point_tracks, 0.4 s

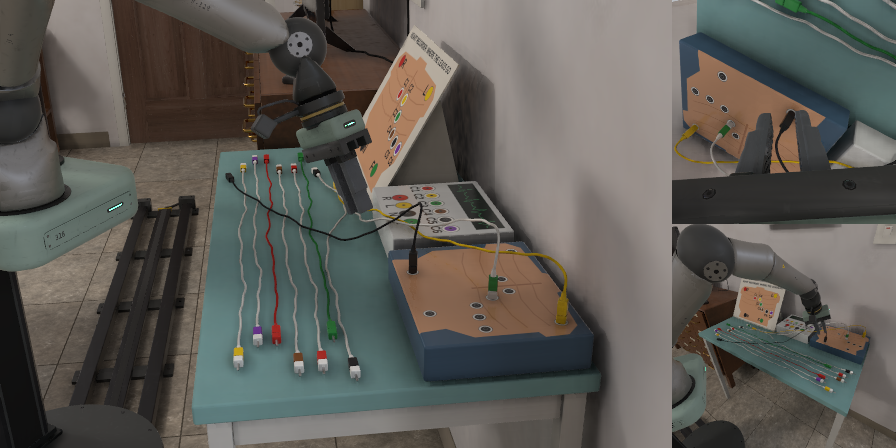R 30 -28 1101, 36 92 15, -47 4 88, 19. Base. Camera 567, -3 -92 -39
0: (324.9, 119.7, 1.083)
1: (363.9, 201.6, 1.084)
2: (349.9, 203.4, 1.118)
base: (0.000, 0.000, 0.000)

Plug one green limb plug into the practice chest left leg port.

0: (326.8, 134.9, 1.109)
1: (353.5, 218.5, 1.093)
2: (330.3, 223.3, 1.115)
